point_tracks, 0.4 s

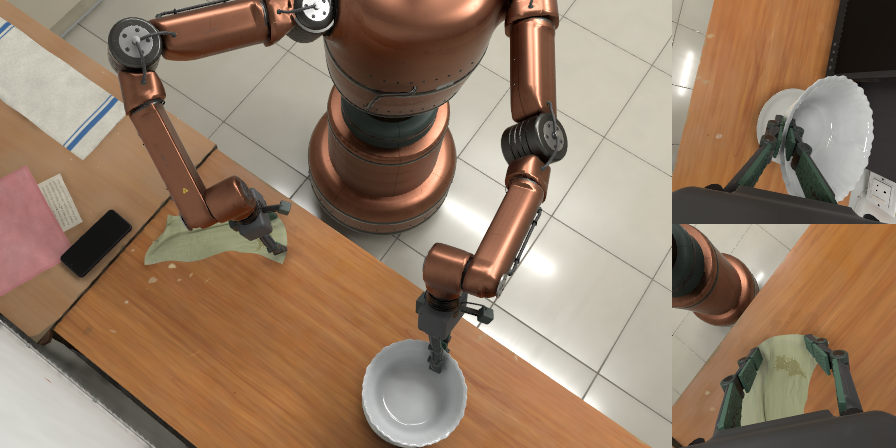R -143 21 1590, 26 27 93, 30 89 -34, 80. L 210 282 1384, 4 77 64, -58 54 -61, 6. Camera 2257, 0 -37 -93
0: (255.9, 217.6, 1.479)
1: (268.9, 213.1, 1.607)
2: (280.2, 251.0, 1.573)
10: (440.7, 320.7, 1.307)
11: (433.9, 364.6, 1.376)
12: (440.2, 356.1, 1.392)

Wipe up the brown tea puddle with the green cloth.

0: (265.8, 240.2, 1.463)
1: (284.7, 237.1, 1.589)
2: (284.8, 277.2, 1.553)
10: (441.1, 320.3, 1.306)
11: (434.7, 363.7, 1.376)
12: (439.4, 357.2, 1.388)
